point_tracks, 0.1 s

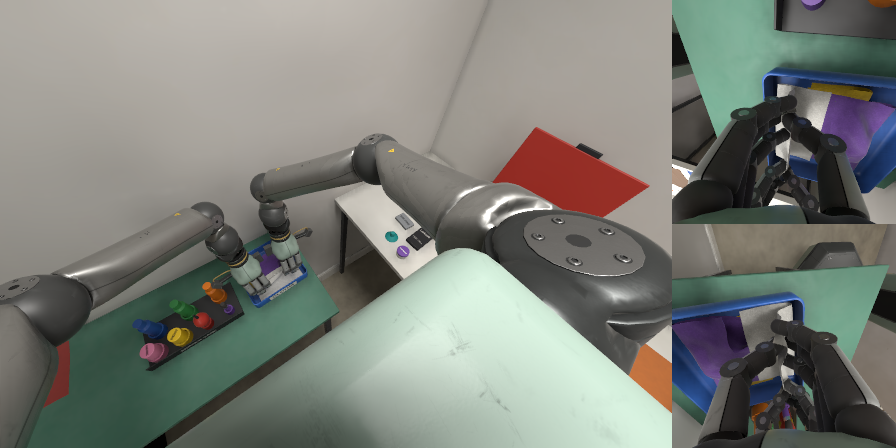R -151 143 802, 7 74 67, 57 52 -64, 0, tips 0 -8 145, 23 -5 144, 0 7 149, -23 0 145. L -239 198 767, 19 68 71, -54 -53 66, 0, tips 0 7 146, 23 5 145, 0 -9 149, -23 2 145. Base. Camera 809, 0 -57 -82
0: (281.8, 241.0, 0.723)
1: (288.2, 264.2, 0.809)
2: (290.9, 268.0, 0.796)
3: (0.000, -0.008, 0.145)
4: (0.023, -0.005, 0.144)
5: (0.000, 0.007, 0.149)
6: (-0.023, 0.000, 0.145)
10: (242.4, 264.1, 0.682)
11: (258.8, 283.2, 0.774)
12: (261.0, 287.5, 0.761)
13: (0.000, 0.007, 0.146)
14: (0.023, 0.005, 0.145)
15: (0.000, -0.009, 0.149)
16: (-0.023, 0.002, 0.145)
base: (0.000, 0.000, 0.000)

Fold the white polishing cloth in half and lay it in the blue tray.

0: (280.9, 240.3, 0.731)
1: (287.7, 263.5, 0.817)
2: (290.3, 267.3, 0.804)
3: (0.000, 0.000, 0.141)
4: (0.023, -0.005, 0.145)
5: (0.000, -0.004, 0.145)
10: (242.8, 263.0, 0.691)
11: (258.9, 282.2, 0.782)
12: (261.0, 286.5, 0.769)
13: (0.000, -0.003, 0.141)
14: (0.023, 0.004, 0.145)
15: (0.000, 0.003, 0.145)
